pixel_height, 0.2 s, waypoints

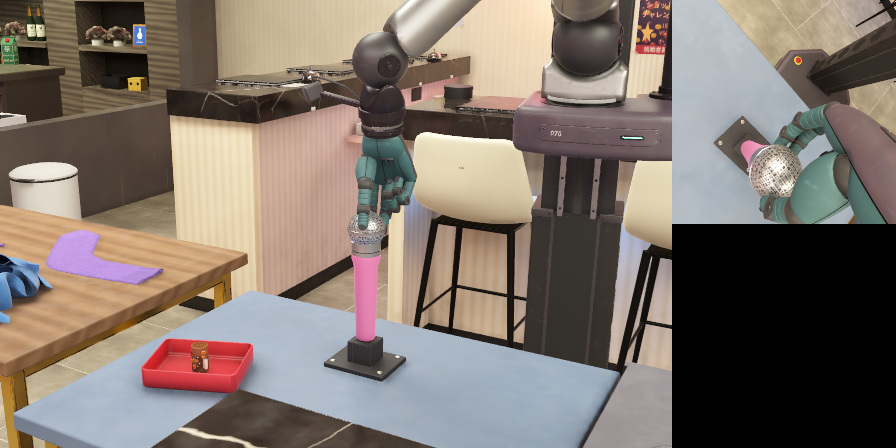R 47 331 1129, -15 88 -44, 29 47 84, 45, tips 14 15 124, 24 75 125, 6 74 125, -10 43 56, -22 42 50. Base. Camera 548, 0 28 96, 100 0 0

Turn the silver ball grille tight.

R369225218500569500485t503519497i499490499m500492498r500500500l500500500 B500500500
